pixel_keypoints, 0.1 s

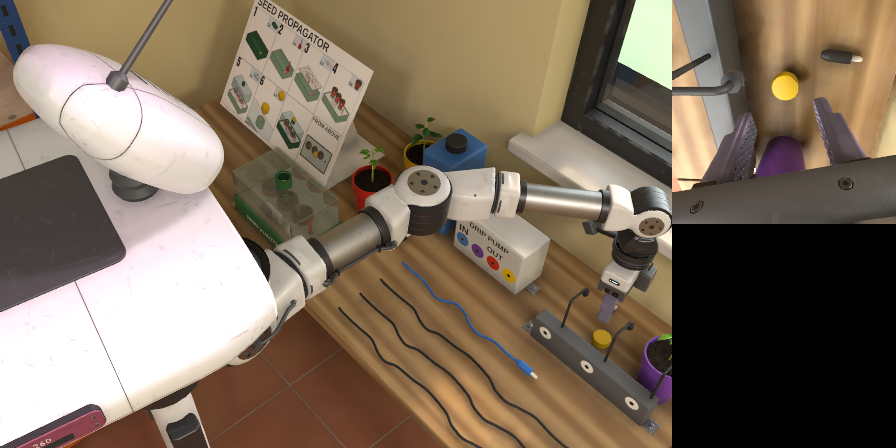R 496 146 1356, -1 74 68, 64 -52 57, 52. Base. Camera 1217, -2 -68 -74

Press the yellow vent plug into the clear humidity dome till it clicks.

R787564514761650513778615513 B500500500
